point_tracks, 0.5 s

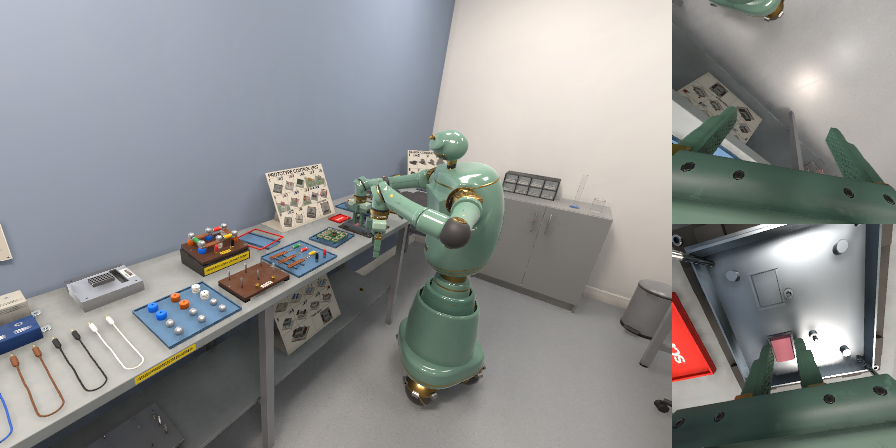R 116 -4 1664, -7 93 37, 79 28 -54, 27. L 148 87 1181, -7 93 37, -7 36 -93, 110. Base. Camera 627, 7 -93 -37
0: (359.0, 200.7, 1.620)
1: (353.2, 221.0, 1.677)
2: (360.5, 223.4, 1.652)
10: (378.2, 216.4, 1.137)
11: (375.2, 254.1, 1.120)
12: (373.5, 239.1, 1.241)
base: (0.000, 0.000, 0.000)

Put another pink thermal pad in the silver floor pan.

0: (359.7, 193.6, 1.608)
1: (353.9, 214.3, 1.665)
2: (361.2, 216.7, 1.640)
10: (378.2, 216.3, 1.137)
11: (375.2, 254.0, 1.120)
12: (373.5, 239.1, 1.241)
